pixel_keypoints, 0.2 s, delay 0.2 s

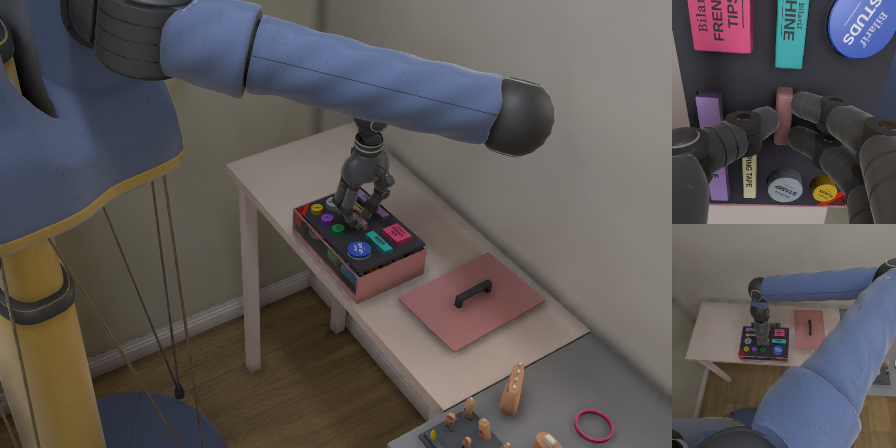R 53 -20 1871, -8 76 65, -83 31 -46, 7, tips 0 -16 176, 15 14 178, -15 14 178. Camera 1325, 4 -76 -65

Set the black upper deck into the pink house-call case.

R527420502525482501518486503t500523489i500481492m500482492
